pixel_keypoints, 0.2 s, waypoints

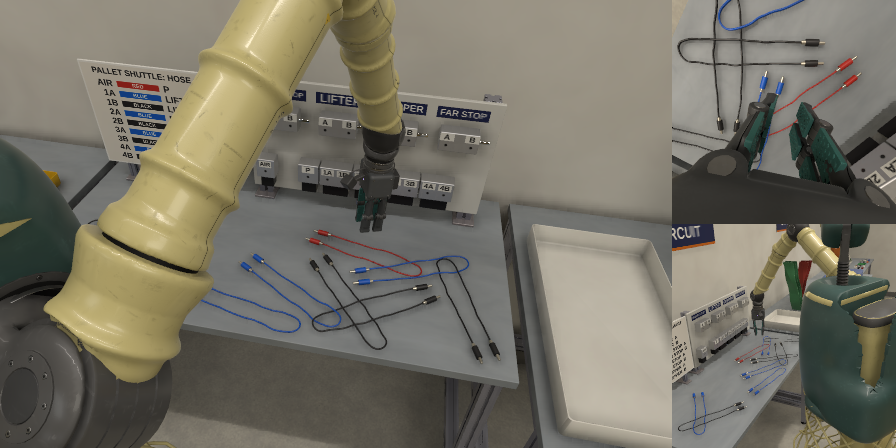R 77 -11 1128, -8 77 64, -22 -64 74, 29. Base. Camera 1665, 3 -76 -65

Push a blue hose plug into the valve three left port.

R538437517534509517528489516 B500500500
